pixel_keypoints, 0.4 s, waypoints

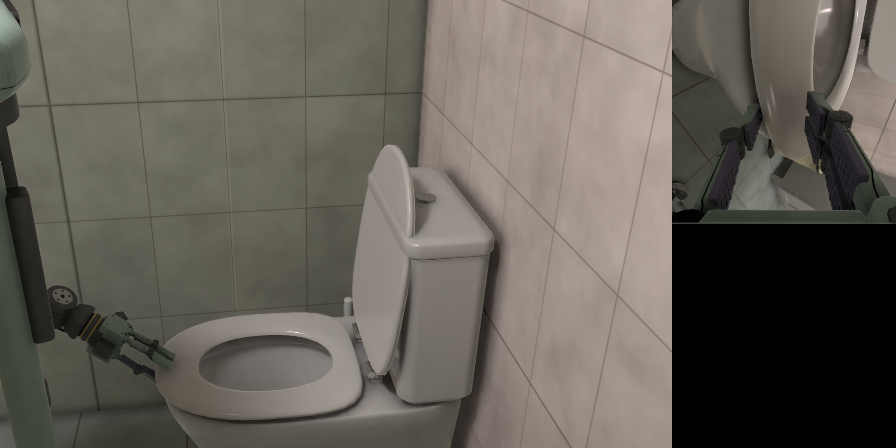R -377 304 1577, 83 54 16, 55 -73 -40, 43. Camera 1410, 1 -90 -43

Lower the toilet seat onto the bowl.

R274675503318729502329704503
